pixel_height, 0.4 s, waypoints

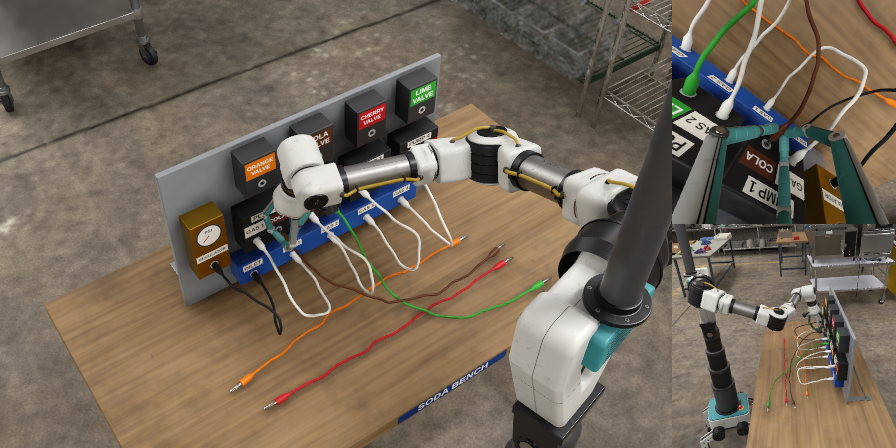R -125 1318 1195, -16 97 17, -74 0 -68, 6, tips 0 -15 198, 3 5 196, -6 4 197. Base. Camera 1492, -1 73 69, 100 1 0

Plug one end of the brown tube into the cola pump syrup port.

R282237172500500500549t501545476i473466477m527471480 B500500500
